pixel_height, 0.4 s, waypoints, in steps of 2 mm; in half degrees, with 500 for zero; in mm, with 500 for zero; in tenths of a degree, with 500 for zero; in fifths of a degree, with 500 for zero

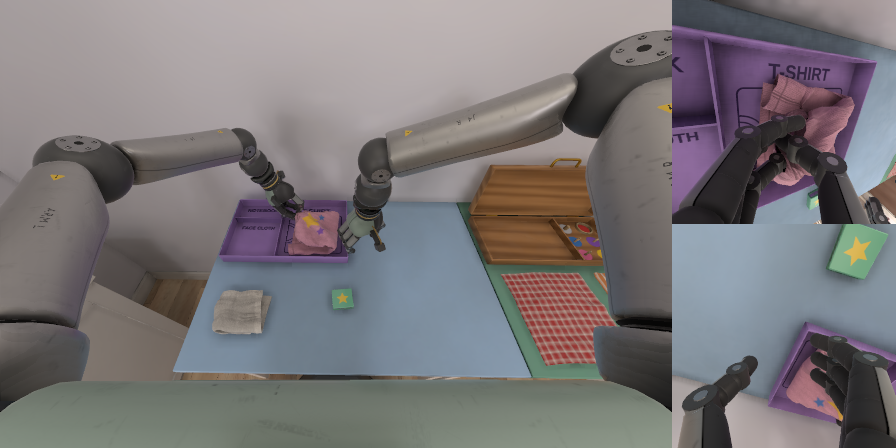R 74 547 376, 0 99 15, -91 5 -40, 61, tips 0 -40 145, 23 38 146, 0 39 147, -23 38 146. L -135 600 519, 40 91 -1, 91 -40 -2, 0, tips 0 -1 141, 23 13 140, 0 -10 150, -23 12 141. Base. Head 0 52. Camera 1452, 0 79 62, 100 0 0

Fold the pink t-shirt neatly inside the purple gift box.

R353234451498512508491t500505500i500496500m500495500r500496500 L296212426t500485490i500500500m500524489r500500500 B500500500
